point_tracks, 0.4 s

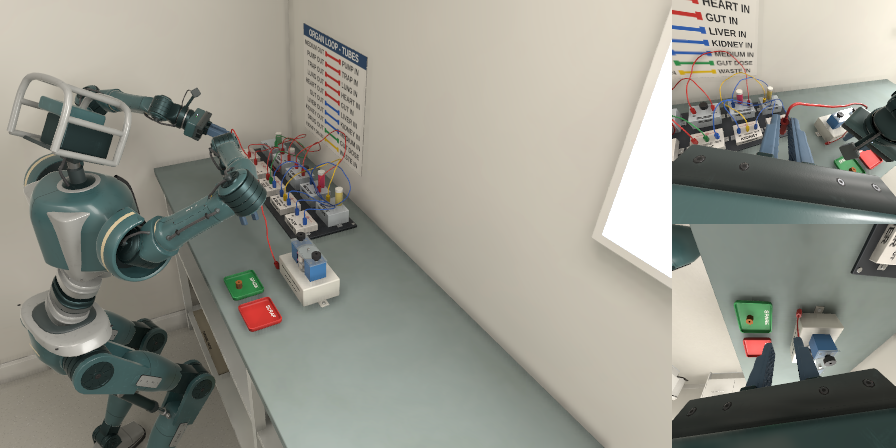R -241 -16 1475, 27 93 27, 71 -38 60, 28. L -321 -260 1591, 91 37 19, -5 55 -83, 13. Base. Camera 973, 2 -83 -55
0: (234.5, 176.3, 1.443)
1: (241.3, 220.5, 1.461)
2: (255.0, 214.2, 1.489)
10: (189.4, 119.6, 1.569)
11: (226.7, 138.3, 1.578)
12: (229.1, 133.8, 1.605)
base: (0.000, 0.000, 0.000)

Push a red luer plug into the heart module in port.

0: (236.5, 168.5, 1.506)
1: (240.7, 211.3, 1.524)
2: (255.0, 206.0, 1.549)
10: (190.2, 124.0, 1.674)
11: (225.4, 141.0, 1.688)
12: (226.9, 138.3, 1.705)
